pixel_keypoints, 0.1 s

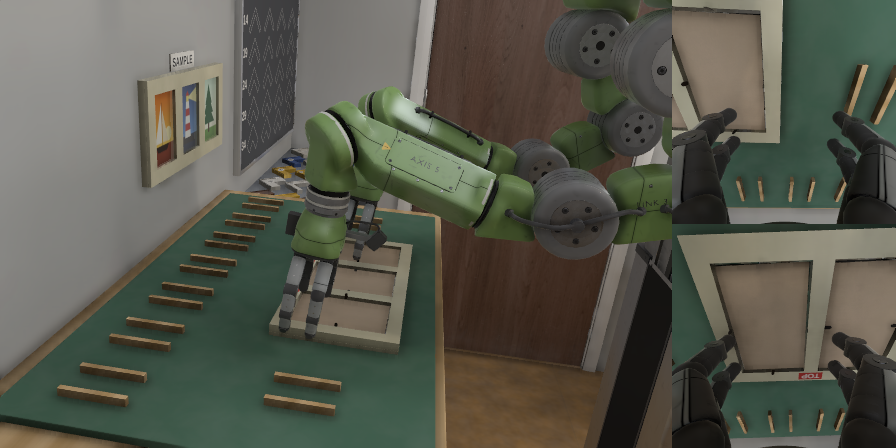R 33 28 1148, -21 91 36, -17 33 -93, 108, tips 18 -62 147, 18 62 147, -18 62 147, -18 -62 147. L -42 117 860, -18 92 35, -16 33 -93, 108, tips 18 62 147, 18 -61 147, -18 -62 147, -18 62 147. Base. Camera 489, 7 -93 -35

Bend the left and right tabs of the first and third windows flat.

R531431513521500510512533516t500500500i500500500m500500500r500500500 L498500543475636547490581536t500500500i500500500m500500500r500500500 B500500500
